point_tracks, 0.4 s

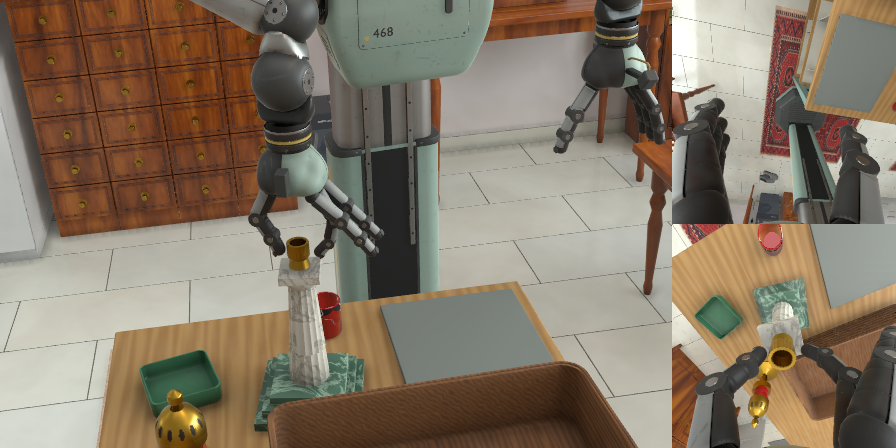R -49 29 1212, 7 88 47, 98 3 -20, 39, tips 0 -29 145, 23 102 129, 0 28 147, -23 102 129. L 413 -134 1369, 6 88 47, -97 16 -17, 126, tips 0 76 145, 23 -74 147, 0 -74 147, -23 -74 147. Base. Camera 849, -6 -88 -47
0: (290.1, 163.0, 1.155)
1: (277.0, 243.5, 1.217)
2: (319.8, 245.0, 1.206)
3: (0.000, -0.029, 0.145)
4: (0.023, 0.102, 0.129)
5: (0.000, 0.028, 0.147)
6: (-0.023, 0.102, 0.129)
10: (613.2, 58.9, 1.313)
11: (562.0, 142.1, 1.357)
12: (650.3, 128.3, 1.382)
13: (0.000, 0.076, 0.145)
14: (0.023, -0.074, 0.147)
15: (0.000, -0.074, 0.147)
16: (-0.023, -0.074, 0.147)
base: (0.000, 0.000, 0.000)

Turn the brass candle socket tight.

0: (289.8, 163.0, 1.156)
1: (279.8, 251.8, 1.198)
2: (315.9, 236.5, 1.227)
3: (0.000, -0.030, 0.145)
4: (0.023, 0.102, 0.130)
5: (0.000, 0.027, 0.147)
10: (613.5, 58.9, 1.313)
11: (562.2, 142.1, 1.356)
12: (650.5, 128.4, 1.382)
